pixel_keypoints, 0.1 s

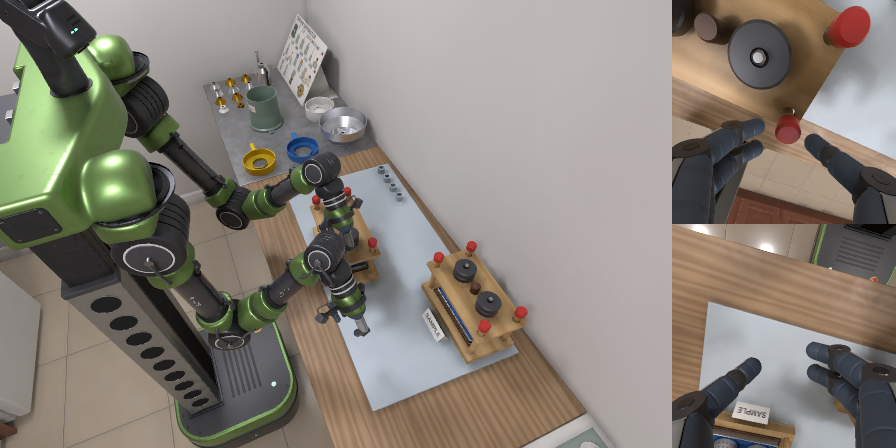R 32 244 969, 4 65 76, -66 -55 50, 42, tips 0 -30 146, 12 29 146, -12 29 146. L 3 59 1092, -3 68 73, 64 57 -51, 37, tips 0 28 145, 12 -26 147, -12 -27 147. Base. Camera 1085, -4 -65 -76

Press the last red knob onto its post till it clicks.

R511610500521661498503632502t500500500i500500500m500500500 L494479502503532503488512507t500501500i500497500m500498500 B500500500
